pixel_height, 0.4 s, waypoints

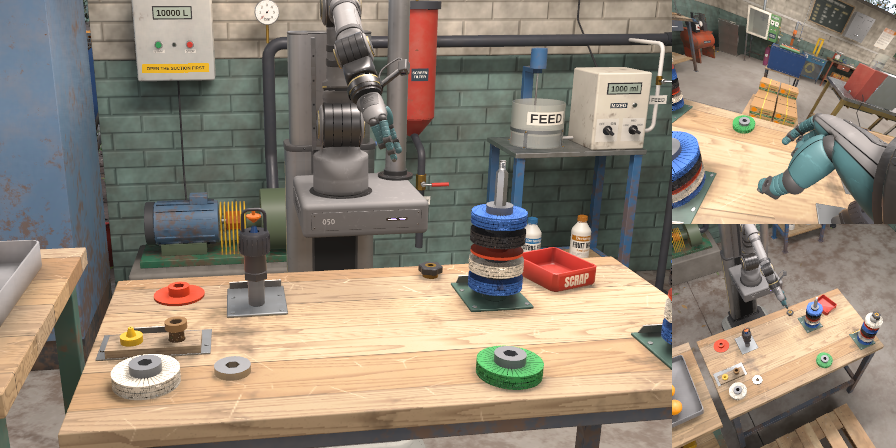R 105 273 1296, 43 90 -9, -19 0 -98, 36, tips 13 6 105, 12 73 105, 5 36 62. Base. Camera 559, 0 30 95, 100 0 0

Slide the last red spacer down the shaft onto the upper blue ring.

R304126329502537504499t501500500i500500500m500500500 B500500500
